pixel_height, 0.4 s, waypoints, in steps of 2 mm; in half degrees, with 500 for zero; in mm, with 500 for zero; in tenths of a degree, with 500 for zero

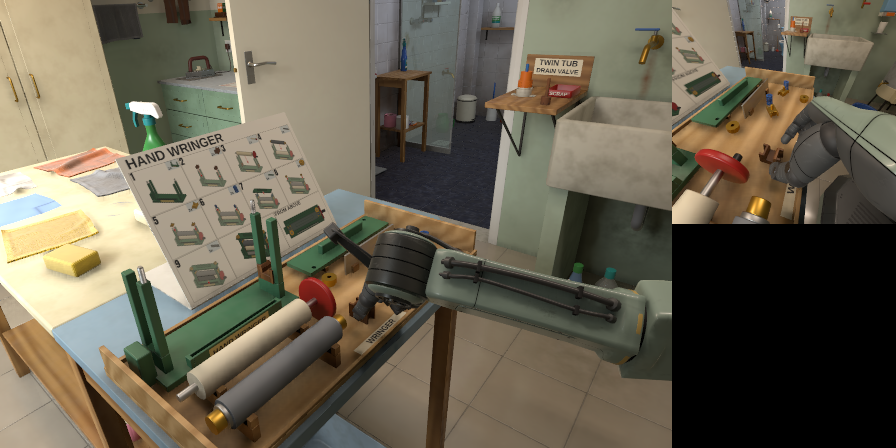R 42 455 611, -39 85 35, 67 0 75, 22, tips 20 27 149, 20 85 150, 8 52 89, -13 48 79. Base. Camera 1282, -2 45 89, 100 4 0

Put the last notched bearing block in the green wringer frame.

R370308407500500500501t500500500i500500500m500500500r500500500 B500500500
